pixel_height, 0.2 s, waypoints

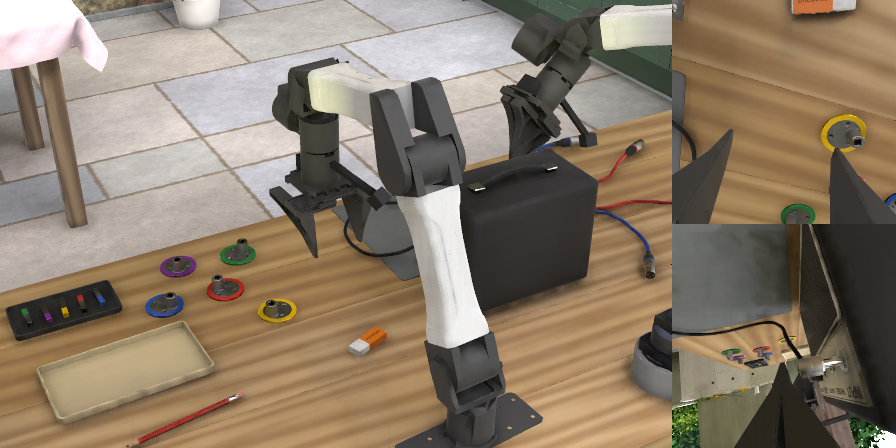R 274 780 1460, -65 64 -42, 50 -6 -86, 0. L -18 807 1269, -1 100 2, -85 0 -52, 75. Camera 924, -1 52 85, 100 2 0

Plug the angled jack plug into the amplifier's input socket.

R516162145500500500500
